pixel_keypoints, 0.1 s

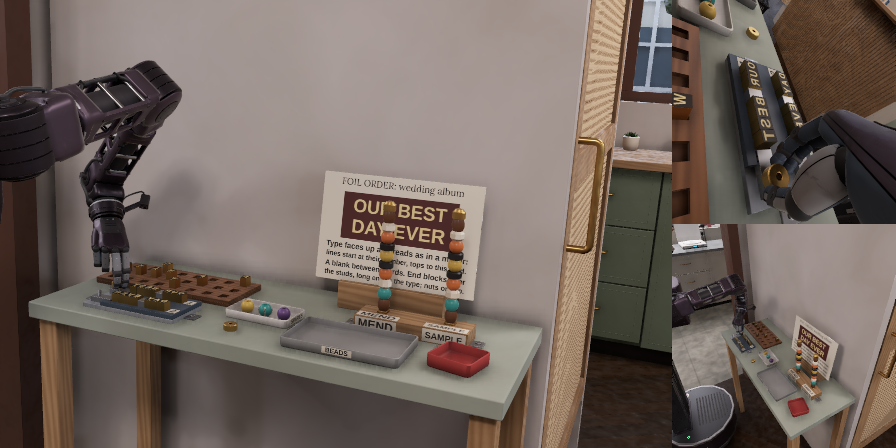R -403 105 1446, -5 98 21, 39 21 -90, 17, tips 12 25 104, 20 54 105, 6 55 105, -8 35 48, -18 35 43. Base. Camera 462, 5 -98 -21

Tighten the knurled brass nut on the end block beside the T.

R282488500286580496281585504t503522491i498489496m499489495r500500500l500500500 B500500500
